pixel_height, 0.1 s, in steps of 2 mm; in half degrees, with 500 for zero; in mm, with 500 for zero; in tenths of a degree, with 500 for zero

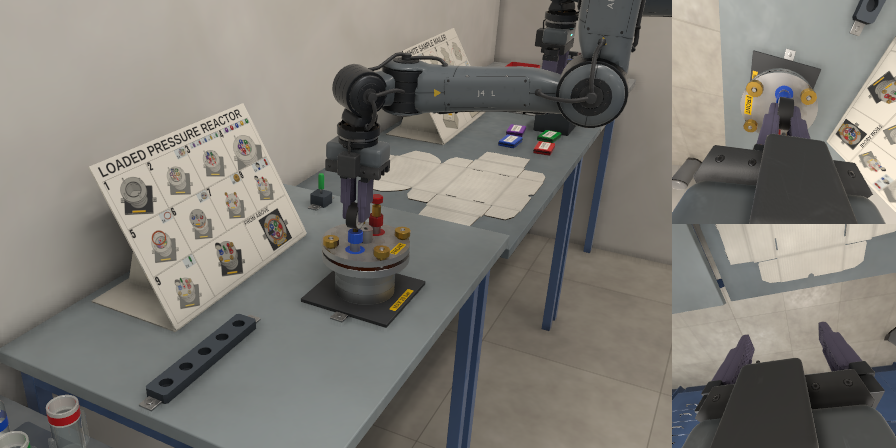R 481 411 1593, 0 100 0, 47 0 88, 94. L 40 512 1123, 0 100 0, -90 0 43, 17. Base. Camera 1510, 0 43 90, 100 -1 0

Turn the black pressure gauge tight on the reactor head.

R551082550 L356211499500555500483 B500500500
